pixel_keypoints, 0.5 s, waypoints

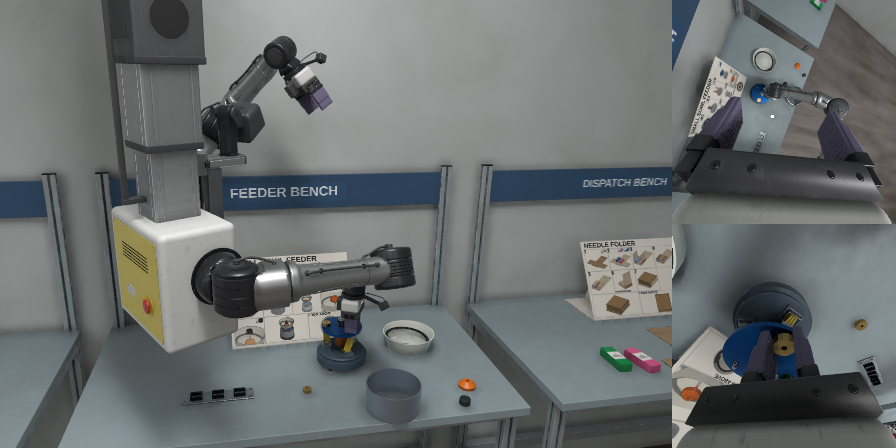R 50 317 1638, -2 96 29, -26 27 -93, 24. L -51 -333 1493, 58 75 31, 40 7 -91, 94. Base. Camera 922, 2 -96 -29

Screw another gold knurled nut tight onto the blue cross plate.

R516599500518652489512652511 B500500500
